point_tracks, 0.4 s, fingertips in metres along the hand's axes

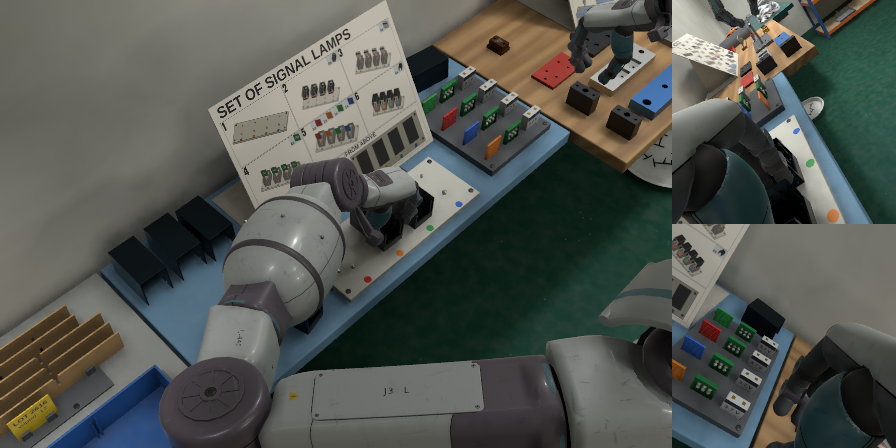R 477 -287 1487, -1 63 78, -70 -56 44, 27, tips 22 34 153, 29 81 154, 6 81 154. L 96 0 1409, 6 51 86, -71 63 -32, 43, tips 21 -25 153, 29 -88 154, 6 -89 154. Base. Camera 1173, 0 -62 -78
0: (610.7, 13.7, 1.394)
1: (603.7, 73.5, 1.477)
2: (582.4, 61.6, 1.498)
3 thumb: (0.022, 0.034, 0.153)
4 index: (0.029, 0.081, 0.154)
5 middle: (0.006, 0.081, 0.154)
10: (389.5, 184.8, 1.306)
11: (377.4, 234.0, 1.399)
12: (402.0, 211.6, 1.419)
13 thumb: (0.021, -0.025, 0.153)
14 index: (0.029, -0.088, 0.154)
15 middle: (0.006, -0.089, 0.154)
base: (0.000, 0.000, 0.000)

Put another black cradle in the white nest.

0: (611.0, 13.6, 1.393)
1: (603.9, 73.4, 1.477)
2: (582.7, 61.5, 1.497)
5 middle: (0.006, 0.082, 0.154)
10: (389.7, 183.3, 1.303)
11: (380.6, 230.0, 1.398)
12: (399.4, 212.9, 1.413)
13 thumb: (0.022, -0.039, 0.151)
14 index: (0.029, -0.078, 0.152)
15 middle: (0.006, -0.085, 0.153)
